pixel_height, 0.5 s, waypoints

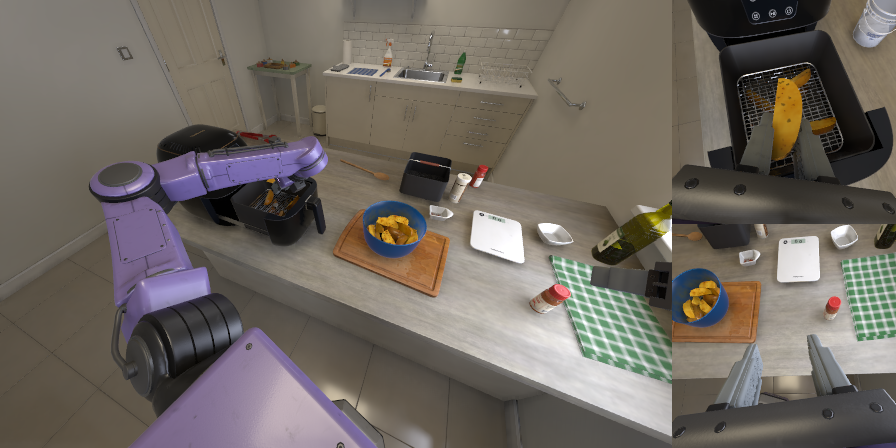R 398 274 153, 18 76 62, 96 0 -28, 50. L -174 426 574, -52 74 43, 71 9 70, 25. Base. Head 38 46. Camera 644, 0 72 69, 100 0 0

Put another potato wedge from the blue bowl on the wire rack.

L260188191508459495497 B500500500 E500500
